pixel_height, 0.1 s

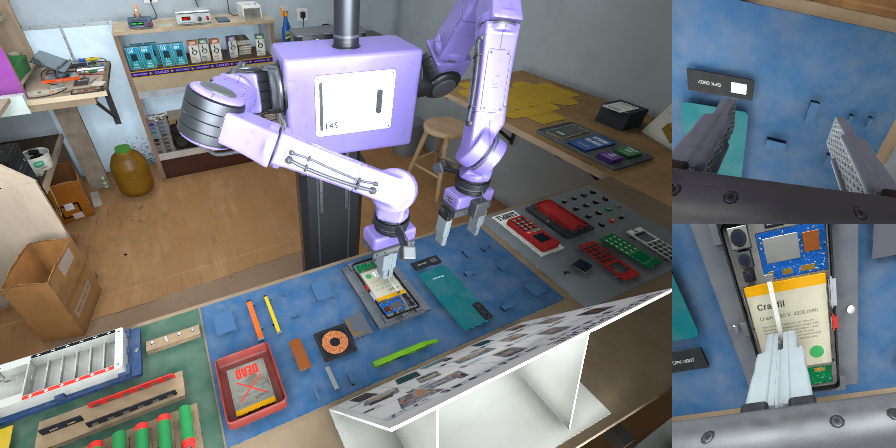R 106 577 559, 0 100 0, -91 0 -41, 2. L 280 545 648, -1 100 0, 92 1 40, 82. Base. Camera 618, 0 62 78, 100 0 0

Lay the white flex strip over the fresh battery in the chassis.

R384271038500501500498 L456232073 B500500500
